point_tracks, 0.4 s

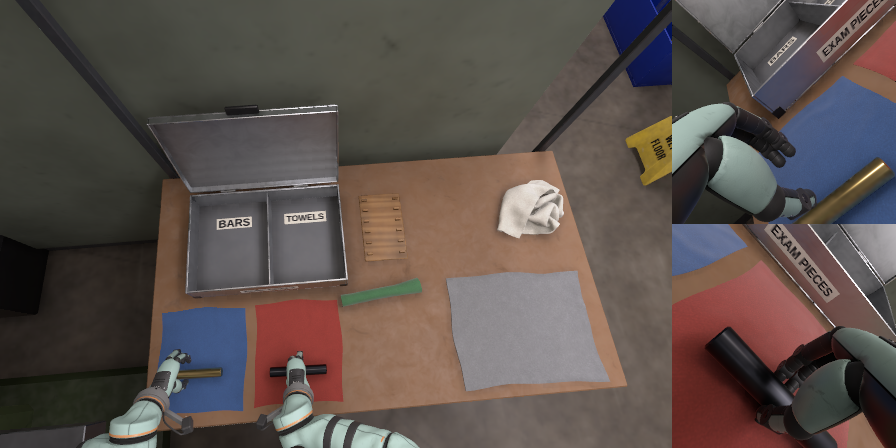R -96 364 955, 0 35 94, -5 -94 34, 19, tips 13 23 105, 18 55 105, 3 56 105. L -345 338 884, 6 32 95, 9 94 -32, 33, tips 12 -17 105, 18 -62 106, 4 -62 106. Base. Camera 1891, 0 -35 -94
0: (291.1, 370.4, 0.842)
1: (296.2, 378.3, 0.948)
2: (296.0, 361.3, 0.962)
3: (0.013, 0.023, 0.105)
4: (0.018, 0.055, 0.105)
5: (0.003, 0.056, 0.105)
10: (158.4, 373.3, 0.770)
11: (183.9, 382.8, 0.875)
12: (184.8, 358.4, 0.892)
13: (0.012, -0.017, 0.105)
14: (0.018, -0.062, 0.106)
15: (0.004, -0.062, 0.106)
base: (0.000, 0.000, 0.000)

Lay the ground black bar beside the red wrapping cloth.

0: (290.6, 365.2, 0.834)
1: (295.8, 370.4, 0.943)
2: (295.6, 360.0, 0.951)
3: (0.014, 0.036, 0.101)
4: (0.018, 0.047, 0.103)
5: (0.003, 0.052, 0.104)
10: (158.3, 373.5, 0.770)
11: (183.8, 383.1, 0.875)
12: (184.6, 358.4, 0.892)
13: (0.013, -0.017, 0.105)
14: (0.018, -0.063, 0.106)
